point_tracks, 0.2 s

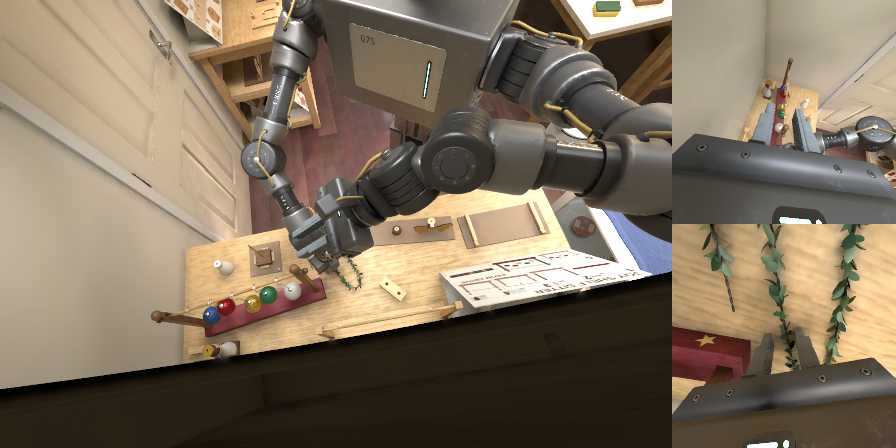R -16 154 1122, 13 48 87, 76 -61 22, 30. L -55 32 533, -71 44 56, -24 -89 39, 26. Base. Camera 1104, -14 -37 -92
0: (325.1, 253.1, 1.018)
1: (325.1, 271.1, 1.116)
2: (336.0, 262.0, 1.127)
10: (355.1, 209.1, 0.466)
11: (299.6, 229.9, 0.542)
12: (304.9, 254.6, 0.524)
base: (0.000, 0.000, 0.000)

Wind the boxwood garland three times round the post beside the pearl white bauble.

0: (325.5, 253.3, 1.022)
1: (325.4, 271.2, 1.121)
2: (336.2, 262.2, 1.132)
10: (355.2, 209.1, 0.466)
11: (299.6, 229.9, 0.542)
12: (304.9, 254.6, 0.524)
